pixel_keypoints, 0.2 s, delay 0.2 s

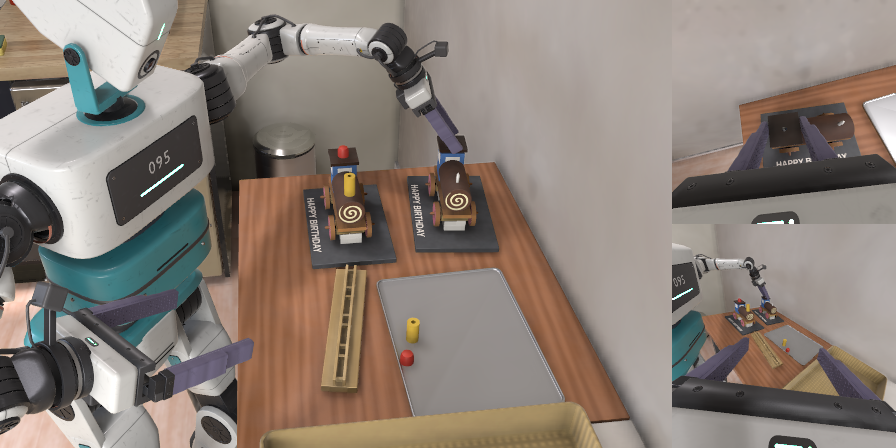R -159 121 856, 64 -15 76, 75 36 -56, 128. L 249 -182 1512, 57 66 49, -1 60 -80, 58. Base. Camera 929, -2 -80 -60

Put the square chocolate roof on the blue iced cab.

R281691500 L586312502617389499613359504 B500500500
